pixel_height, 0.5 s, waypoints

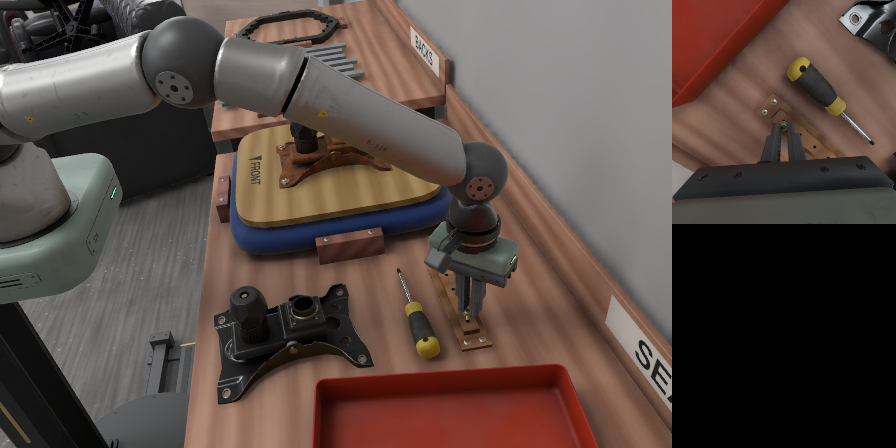R 133 577 576, 0 100 0, -81 0 58, 9. Base. Camera 624, -7 58 81, 99 11 0

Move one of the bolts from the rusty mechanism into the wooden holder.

R469308036500500500491 B500500500
